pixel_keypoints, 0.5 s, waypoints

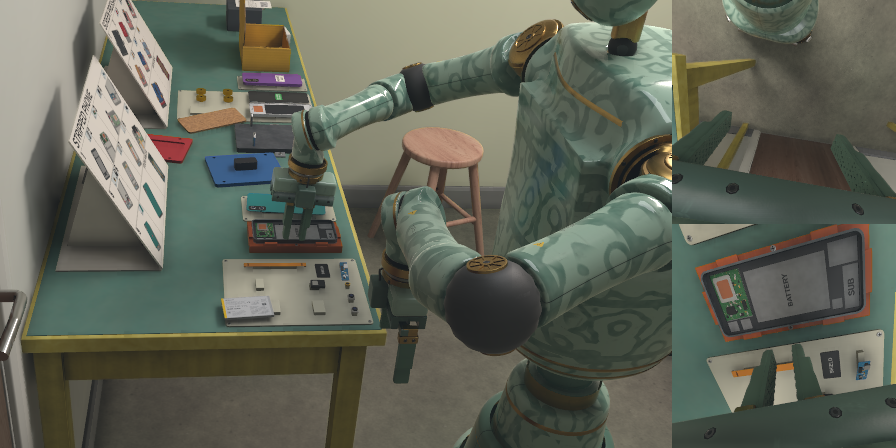R -77 15 1544, -19 85 49, 97 9 22, 19. L 82 173 1179, -9 86 50, 11 51 -85, 110. Base. Camera 859, 9 -86 -51

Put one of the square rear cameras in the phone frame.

R513475441494563445516563444 L568576500 B500500500
